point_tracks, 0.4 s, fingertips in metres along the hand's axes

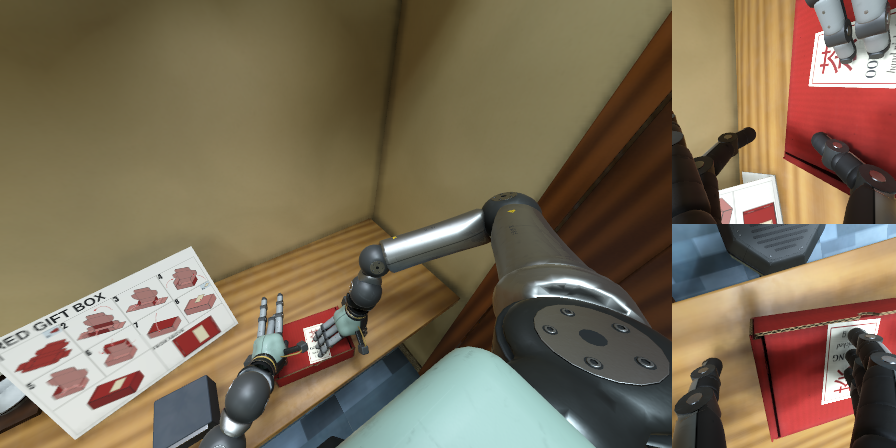R 17 339 687, -22 78 58, -91 4 -41, 126, tips 0 -75 145, 23 72 147, 0 72 147, -23 72 147. L -153 305 656, 3 -4 100, 23 97 3, 57, tips 0 38 144, 23 -102 129, 0 -37 147, -23 -101 130. Base. Camera 1550, 0 -75 -66
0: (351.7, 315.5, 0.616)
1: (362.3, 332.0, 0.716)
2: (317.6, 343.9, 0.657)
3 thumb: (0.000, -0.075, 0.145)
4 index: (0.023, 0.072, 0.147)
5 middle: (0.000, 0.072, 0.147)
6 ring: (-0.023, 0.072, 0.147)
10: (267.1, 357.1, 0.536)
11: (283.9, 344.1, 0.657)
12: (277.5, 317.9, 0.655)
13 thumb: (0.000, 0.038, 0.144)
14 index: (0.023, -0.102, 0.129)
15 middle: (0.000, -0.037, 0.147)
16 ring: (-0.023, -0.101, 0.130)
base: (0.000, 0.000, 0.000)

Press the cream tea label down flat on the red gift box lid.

0: (353.3, 304.5, 0.600)
1: (365.3, 322.2, 0.699)
2: (319.6, 335.2, 0.642)
5 middle: (0.000, 0.073, 0.146)
6 ring: (-0.023, 0.071, 0.147)
10: (259.2, 350.2, 0.510)
11: (280.6, 349.1, 0.632)
12: (268.7, 300.0, 0.628)
13 thumb: (0.000, 0.084, 0.137)
14 index: (0.023, -0.102, 0.130)
15 middle: (0.000, -0.055, 0.147)
16 ring: (-0.023, -0.103, 0.128)
